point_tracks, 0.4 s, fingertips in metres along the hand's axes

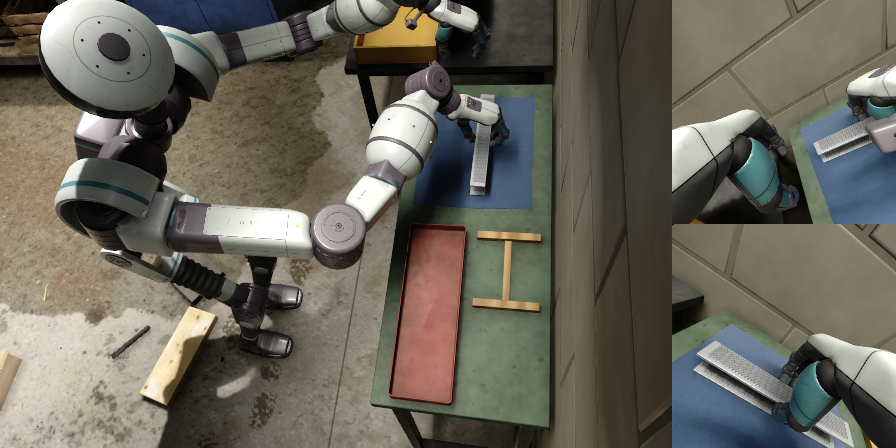R 386 -229 1591, 25 50 83, 95 5 -31, 32, tips 21 32 153, 30 84 154, 6 84 155. L 336 -460 1618, 21 49 84, -97 5 22, 54, tips 21 -21 153, 30 -95 155, 6 -95 154. Base. Camera 2190, -21 -49 -85
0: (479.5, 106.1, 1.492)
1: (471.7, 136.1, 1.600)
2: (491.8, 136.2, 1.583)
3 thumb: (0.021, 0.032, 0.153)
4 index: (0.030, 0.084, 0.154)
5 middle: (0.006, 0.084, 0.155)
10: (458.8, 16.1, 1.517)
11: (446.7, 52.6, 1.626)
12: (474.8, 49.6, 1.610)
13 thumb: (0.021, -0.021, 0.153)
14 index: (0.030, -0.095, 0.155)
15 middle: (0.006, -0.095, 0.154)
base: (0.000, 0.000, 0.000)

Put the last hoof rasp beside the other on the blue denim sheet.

0: (479.5, 112.7, 1.513)
1: (474.6, 141.9, 1.618)
2: (488.8, 142.0, 1.607)
3 thumb: (0.023, 0.049, 0.148)
4 index: (0.030, 0.073, 0.151)
5 middle: (0.006, 0.078, 0.153)
10: (458.6, 16.0, 1.516)
11: (446.5, 52.6, 1.626)
12: (474.7, 49.6, 1.609)
13 thumb: (0.022, -0.021, 0.153)
14 index: (0.030, -0.094, 0.155)
15 middle: (0.006, -0.095, 0.155)
